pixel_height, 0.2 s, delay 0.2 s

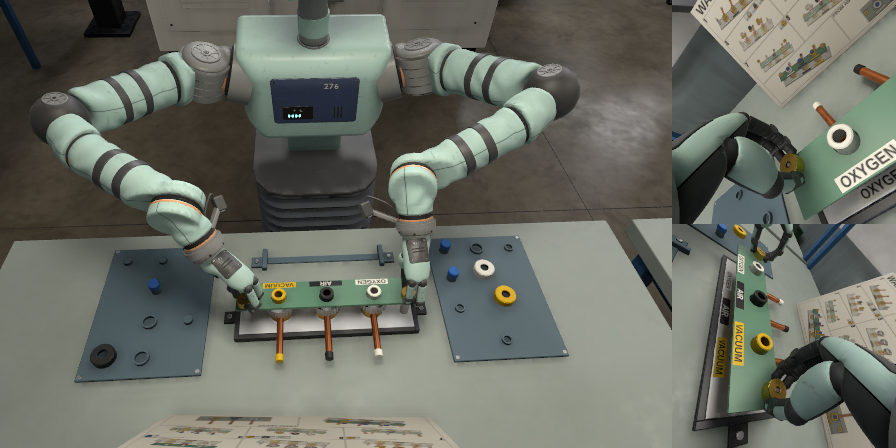R -144 691 429, -1 100 0, 81 1 -58, 18, tips 11 23 104, 20 53 104, 5 54 104. L 144 692 448, 1 100 0, -18 0 98, 18, tips 12 -25 104, 20 -55 105, 6 -56 105. Base. Camera 771, 2 75 66, 100 -2 0

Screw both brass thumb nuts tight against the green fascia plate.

R244297080500595500485t504515496i499494498m500495498 L407291078500596501485t501485496i499508498m500508497 B500500500
